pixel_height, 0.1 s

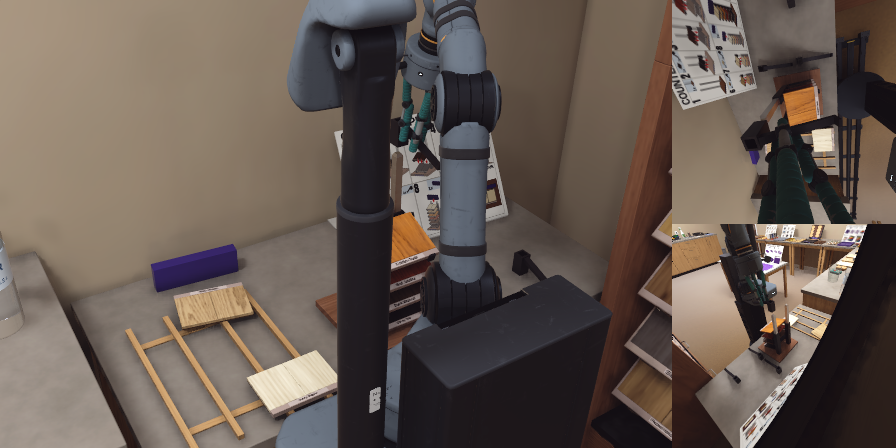R 141 634 1305, -13 97 20, 86 22 -46, 22. Base. Camera 1037, 0 53 85, 100 0 0

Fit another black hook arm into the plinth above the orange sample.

R411141396501501500492 B500500500
